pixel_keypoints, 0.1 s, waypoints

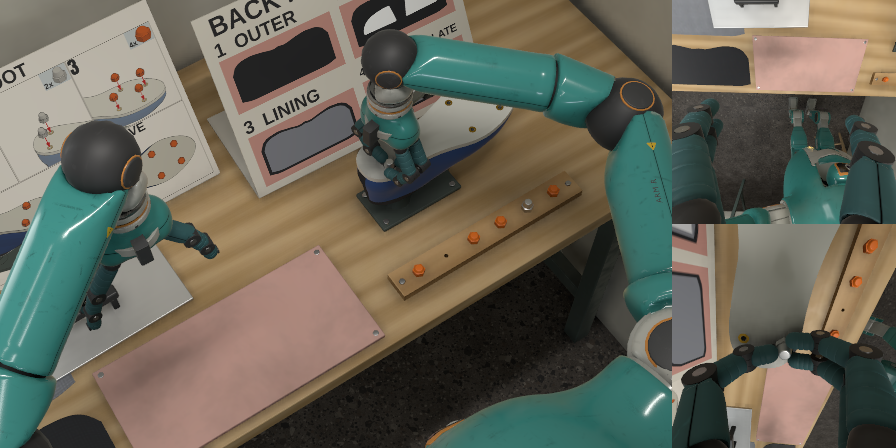R 76 -82 1509, 4 52 85, 72 58 -38, 7, tips 0 -14 129, 12 10 131, -12 11 132. L -207 62 1177, 4 52 85, 86 -46 24, 126, tips 0 75 145, 12 -74 147, -12 -74 147. Base. Camera 1386, -4 -52 -85

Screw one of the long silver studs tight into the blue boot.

R551336501550403501553420501t500512493i500490494m500487492 L292497501372535501254628501 B500500500
